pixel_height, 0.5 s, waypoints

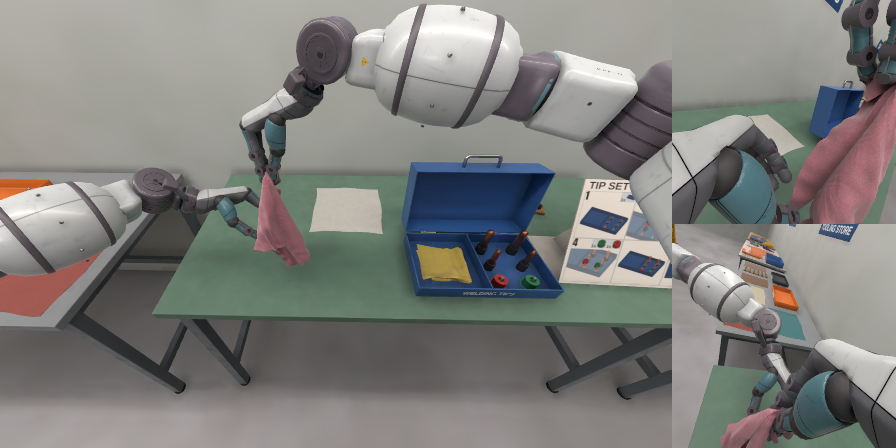R -139 293 458, -7 98 -16, -90 0 43, 0, tips 22 52 154, 33 66 156, 6 62 154. L -196 474 478, 66 65 -37, -50 1 -87, 28, tips 21 -34 153, 30 -82 155, 6 -82 154. Base. Head 0 44. Camera 646, 0 69 72, 100 0 0

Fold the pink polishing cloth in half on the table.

R269172353500500500501t502527489i496480492m500493496 L269234155500500500501t499500499i500501500m500500500 B500500500
